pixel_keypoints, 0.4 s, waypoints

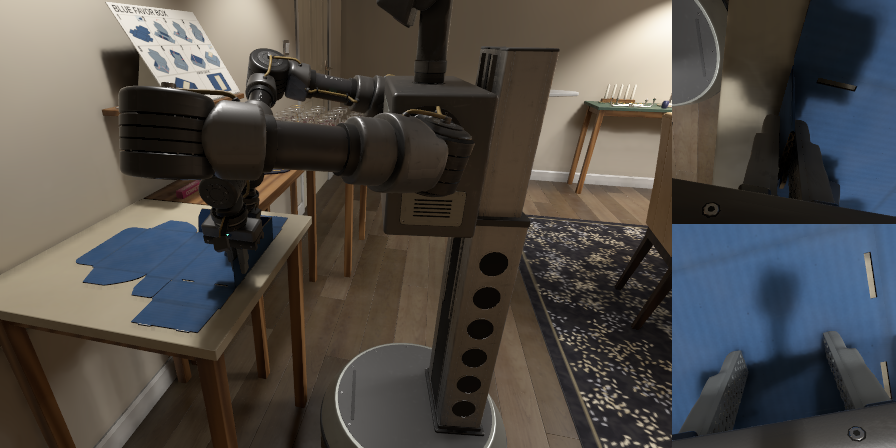R -250 53 971, -25 85 46, 21 -42 88, 59. L -209 91 847, 0 80 60, -98 -12 16, 9. Base. Camera 1242, 1 -90 -43

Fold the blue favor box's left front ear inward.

R406474506392548505406526505 L394495503394558504412563502 B500500501
